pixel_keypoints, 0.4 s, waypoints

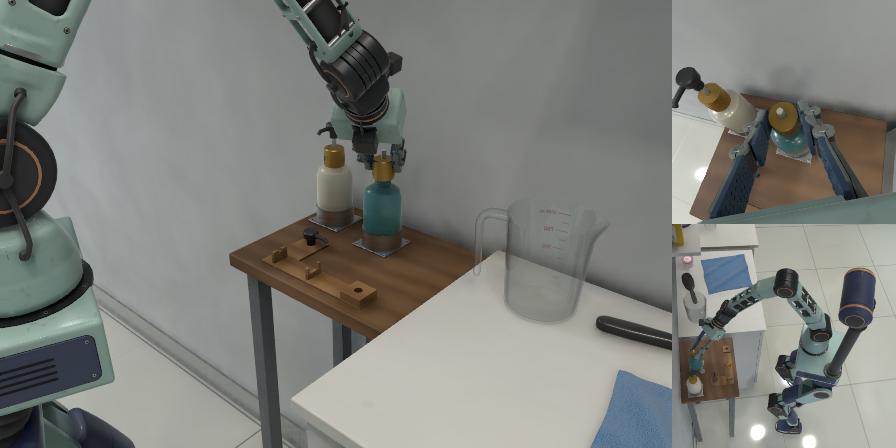R 77 -106 1074, 19 33 92, 96 11 -24, 35. Camera 558, -2 -89 -45

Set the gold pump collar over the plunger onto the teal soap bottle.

R535357502532405501559409503
